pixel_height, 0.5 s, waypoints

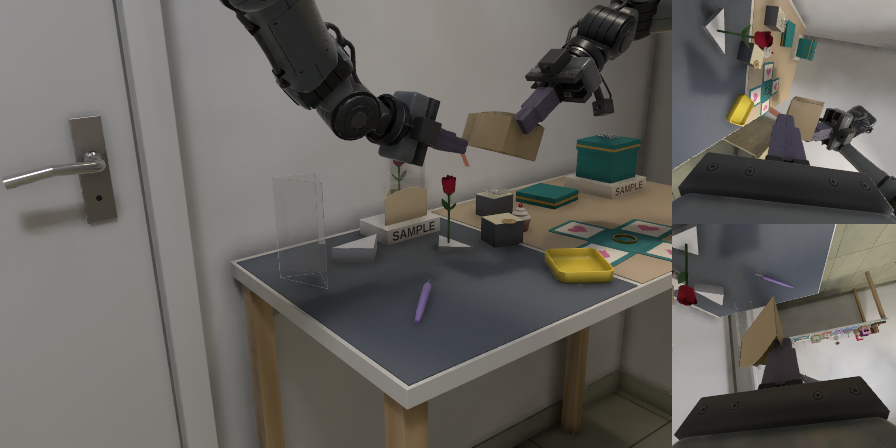R 276 161 926, -71 57 -41, 49 -2 -87, 0. L 171 189 918, 78 38 50, 30 -93 23, 0. Base. Camera 408, -2 32 95, 100 5 0

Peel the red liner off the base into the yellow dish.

R525108266500500500500 L519189158466468516502 B500500500
